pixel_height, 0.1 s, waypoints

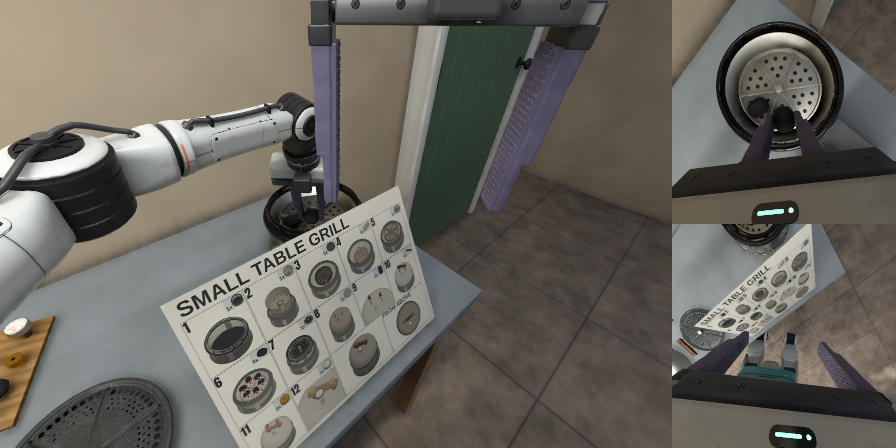R 66 133 210, 0 100 0, 99 0 -10, 128. L -59 406 535, 1 96 27, 100 0 -6, 37. Base. Camera 551, 0 63 77, 100 0 0

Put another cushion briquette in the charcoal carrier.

R410187418 L310213140500499500492 B500500500
